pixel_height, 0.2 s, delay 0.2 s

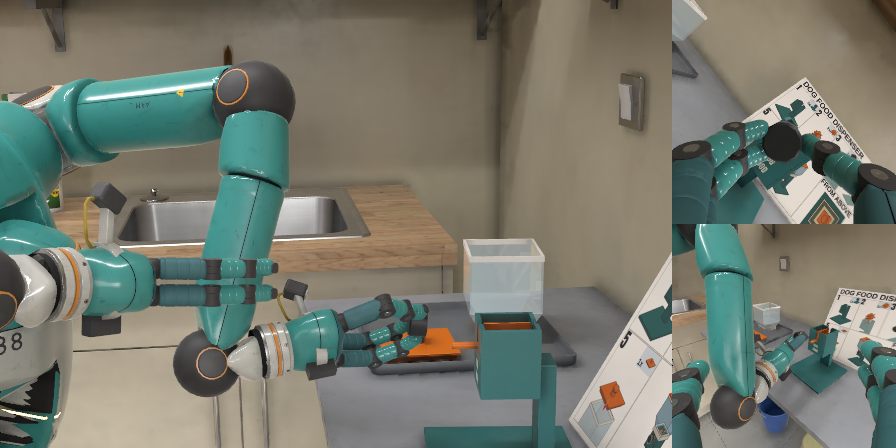R -129 250 897, 64 17 75, 77 -7 -64, 126, tips 0 -75 146, 12 74 147, -12 74 147. L 76 363 1072, 95 -6 32, 16 -75 -64, 24, tips 0 21 145, 12 -21 146, -12 -19 146. Base. Camera 529, -1 22 97, 100 2 0

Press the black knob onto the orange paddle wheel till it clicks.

R204272279 L416342146496502488486t500485495i500513496m500511497 B500500500
